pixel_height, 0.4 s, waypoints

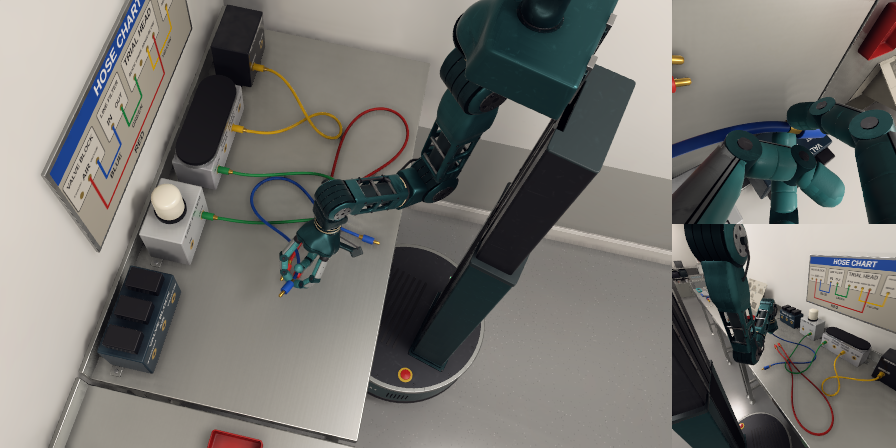R -18 1325 494, -45 69 -56, -38 -72 -58, 19, tips 0 29 104, 10 6 149, -11 6 149. Base. Camera 1440, 5 90 43, 100 -5 0

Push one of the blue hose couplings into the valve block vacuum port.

R264288113489560493485t500500500i484491489m517490488 B500500500
